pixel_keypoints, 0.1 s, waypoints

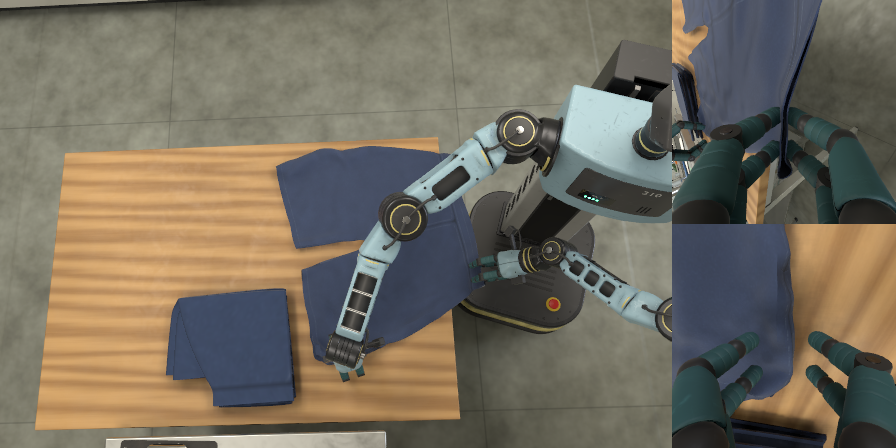R 26 320 1562, 4 26 96, 30 92 -26, 43, tips 19 -30 131, 19 30 131, -19 30 131, -19 -30 131. L 355 121 1613, -69 24 68, 72 7 70, 0, tips 19 7 131, 19 -8 133, -19 -9 132, -19 6 133. Base. Camera 2420, -5 -30 -95

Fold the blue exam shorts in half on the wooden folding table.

R510691509506675509515717508t500500500i500500500m500500500r500500500 L681556500642570500637570499t500469479i500545462m500543465r500456462 B500500500
